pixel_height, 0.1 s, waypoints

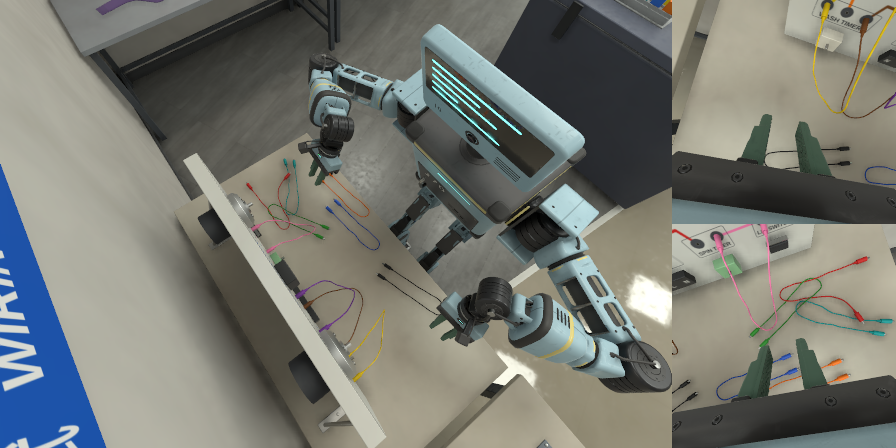R -76 879 519, -37 90 -22, -53 -1 85, 30. L 273 877 43, -33 90 -28, -65 0 76, 30. Base. Camera 1133, -1 93 37, 100 1 0

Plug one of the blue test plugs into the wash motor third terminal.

R314177254500500501501 L412309248497526504500 B500500500
